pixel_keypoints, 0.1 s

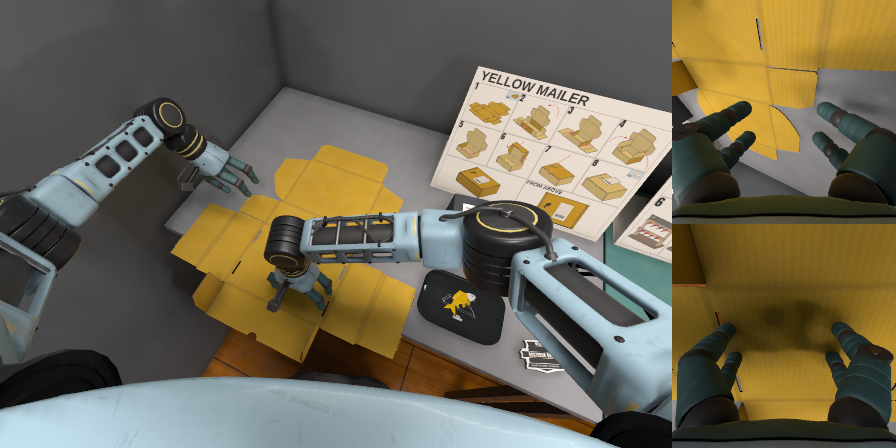R -77 141 676, 0 51 86, -91 -36 22, 100, tips 19 -58 131, 19 58 131, -19 58 131, -19 -58 131. L -230 -93 735, 46 47 76, -79 -17 58, 64, tips 18 40 124, 19 -40 124, -19 -40 123, -19 40 123. Base. Head 6 59. Camera 1469, 0 -51 -86

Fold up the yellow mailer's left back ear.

R459564507489611506442579506t500501500i500501500m500501500r500501500 L367396502396440499415444505t500499500i500500500m500500500r500499500 E501500
